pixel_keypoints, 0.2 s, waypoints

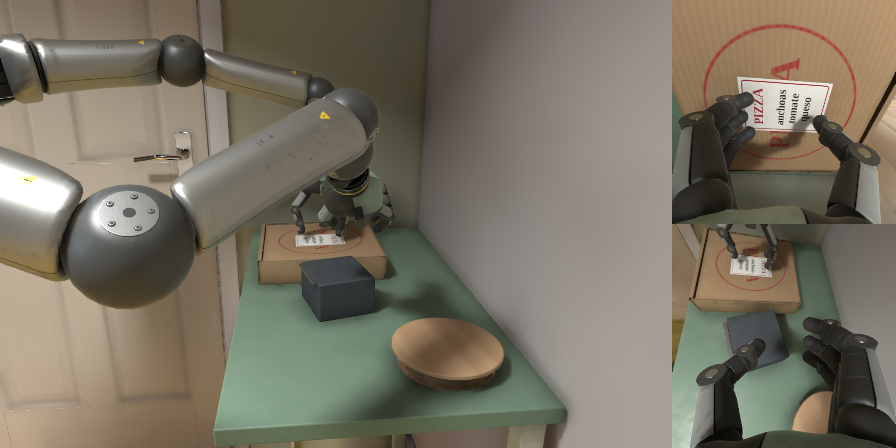R 37 -7 853, 11 38 92, 97 -26 -1, 43, tips 0 -31 145, 23 30 146, 0 30 147, -23 30 147. L -38 7 1151, -2 96 29, -100 1 -10, 76, tips 0 44 145, 23 -42 147, 0 -50 147, -23 -42 147. Base. Camera 440, 0 -95 -30

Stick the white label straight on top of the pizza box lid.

R514448500502500500539485500t500500500i500500500m500500500r500500500 L486436503467510504504509503t500500499m500503500r500500500
